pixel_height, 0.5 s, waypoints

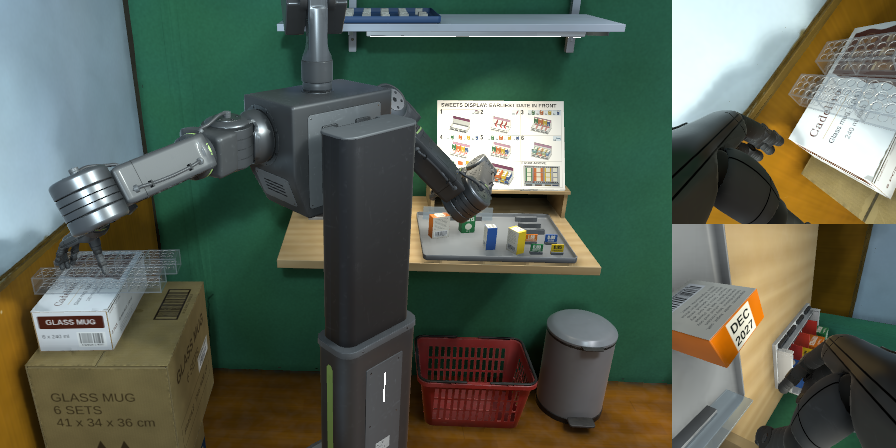R 329 692 1795, 3 66 75, -99 9 -4, 21, tips 13 16 104, 13 63 105, 5 36 62, -8 34 55, -18 33 49. L -554 620 1194, 0 100 0, 92 0 -40, 81, tips 13 10 103, 18 -89 104, 3 -90 105, -11 -90 102, -24 -88 86. Base. Camera 802, 0 40 92, 100 0 0

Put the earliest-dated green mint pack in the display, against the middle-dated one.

R468205093486492509499t500500500i500499500m500500500r500500500l500500500 L087265182500500500500 B500500500
